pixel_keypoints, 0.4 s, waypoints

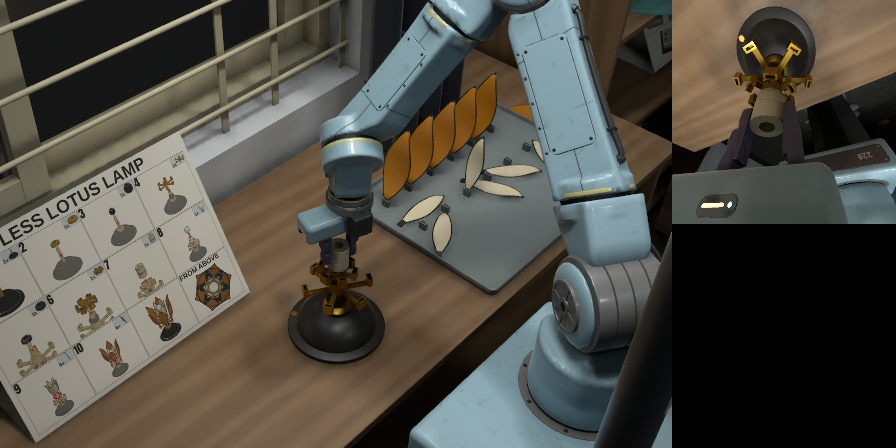R 18 36 1387, -2 74 67, 87 -32 37, 32. Base. Camera 1139, 2 -74 -67

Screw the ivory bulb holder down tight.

R513454495505541504517545487 B500500500
